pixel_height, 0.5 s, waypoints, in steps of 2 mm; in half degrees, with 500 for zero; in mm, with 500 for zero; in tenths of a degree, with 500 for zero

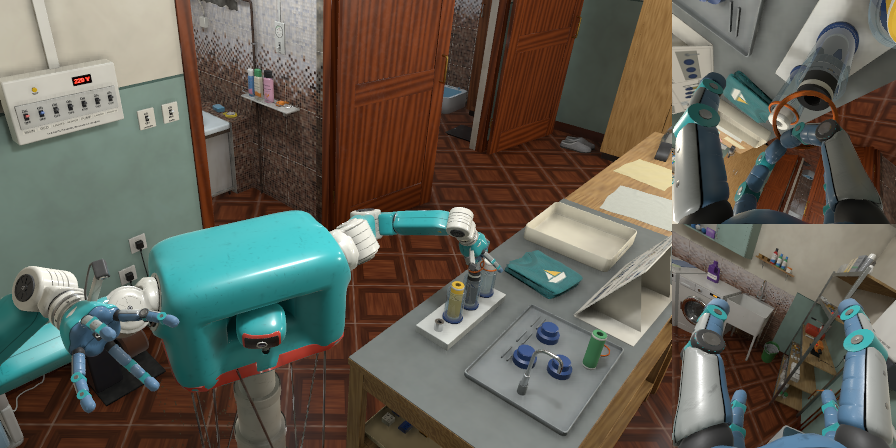R -265 549 538, 79 7 -61, -59 33 -74, 126, tips 0 -73 123, 72 0 123, 0 72 123, -72 0 123. L 469 968 1405, 49 80 35, -65 60 -46, 0, tips 0 5 112, 75 0 122, 0 -6 112, -77 0 122. Base. Camera 1996, 1 52 85, 100 -2 0

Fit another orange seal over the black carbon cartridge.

R130360723m500500500 L478263502496501502500t500490491i501500500m500515488r500500500 B500500500
